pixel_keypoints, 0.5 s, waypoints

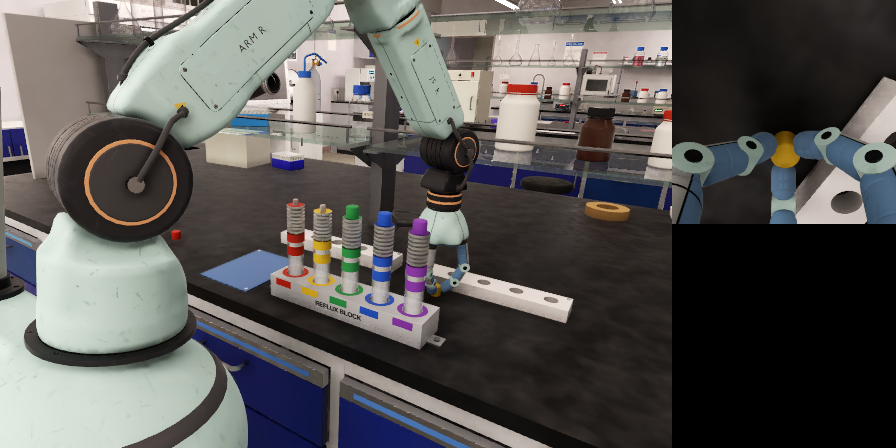R 185 112 839, -2 95 32, 58 -25 78, 14, tips 0 -14 145, 13 8 145, -13 7 145. Base. Camera 1205, 2 -95 -31

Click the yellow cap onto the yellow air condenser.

R601456481592553488598549475t500513493i483490489m517490490 B500500500
